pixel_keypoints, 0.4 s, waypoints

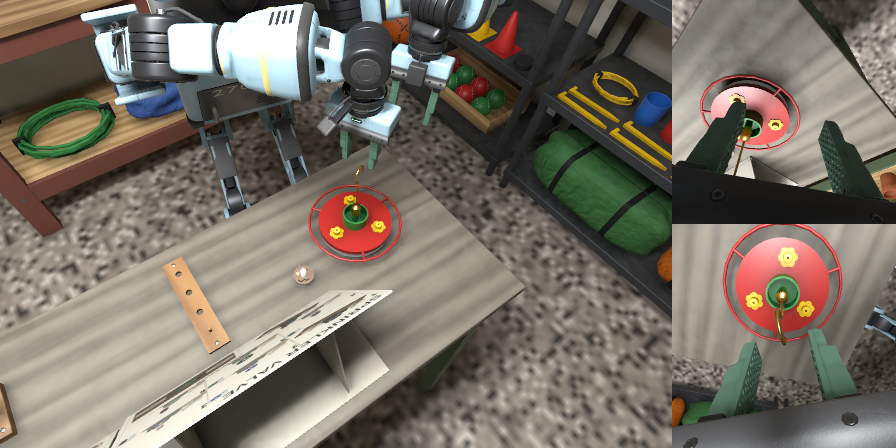R 43 -122 809, 0 55 83, -89 -38 25, 40. L 148 -223 905, -11 73 67, 92 33 -21, 62. Base. Camera 833, 1 -56 -83

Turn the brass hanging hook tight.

R511253502524346502495330501 L587246501592342500553325500 B499500500
